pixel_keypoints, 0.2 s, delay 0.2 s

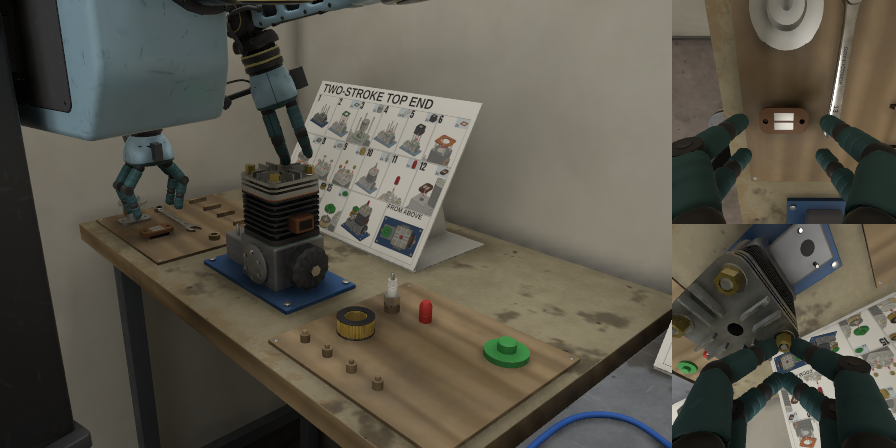R -64 -114 949, 31 88 36, -12 -34 93, 7, tips 18 -11 131, 19 12 131, -19 4 130, -19 -7 130. L -340 -37 1122, 0 94 34, 76 -22 61, 64, tips 18 40 131, 19 -40 131, -19 -40 131, -19 40 131. Base. Camera 412, 0 -94 -34

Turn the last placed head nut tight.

R437280516451395494460392483t500513494i500480490m500481489r500519490 L311375500340463502295477499t500500500i500500500m500500500r500500500 B500500500
